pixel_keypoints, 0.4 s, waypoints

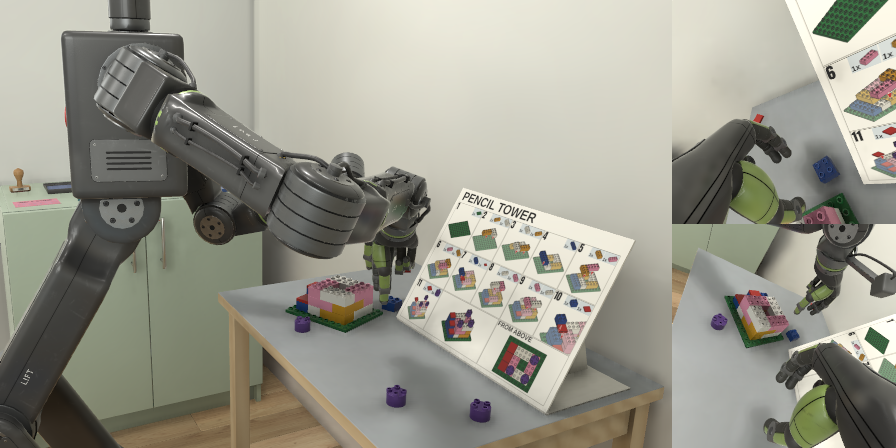R 81 113 1178, -2 96 26, 3 -26 96, 43, tips 15 18 124, 24 76 125, 6 76 125, -10 40 66, -22 39 60. L 90 75 1442, -3 97 26, -60 19 -78, 49, tips 15 -15 124, 24 -78 125, 6 -80 125, -10 -40 66, -21 -39 60. Base. Camera 549, 3 -97 -26

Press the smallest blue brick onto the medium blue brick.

R549497498546606500545589496t500500500i500501500m500500500l501500500 L558504510549591512563580508t500499500i500500500m500502500r500500501l500500501 B500500500
